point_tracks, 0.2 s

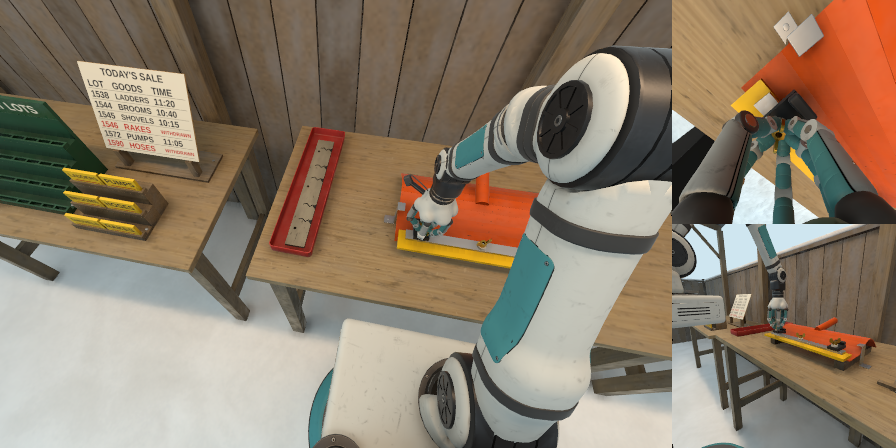R 249 12 848, 0 53 85, 97 20 -12, 9, tips 0 -18 147, 10 -4 148, 5 6 146, -7 8 147, -18 -6 146. Base. Camera 833, 0 -53 -85
0: (437.0, 201.9, 0.746)
1: (419.4, 226.3, 0.850)
2: (429.9, 228.4, 0.846)
3: (0.000, -0.018, 0.147)
4: (0.010, -0.004, 0.148)
5: (0.005, 0.006, 0.146)
6: (-0.007, 0.008, 0.147)
7: (-0.018, -0.006, 0.146)
base: (0.000, 0.000, 0.000)

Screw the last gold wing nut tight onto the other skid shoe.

0: (437.3, 202.8, 0.745)
1: (421.8, 226.2, 0.850)
2: (428.1, 230.2, 0.843)
3: (0.000, -0.005, 0.139)
4: (-0.010, 0.003, 0.133)
5: (-0.007, -0.008, 0.133)
6: (0.005, -0.008, 0.135)
7: (0.000, -0.004, 0.136)
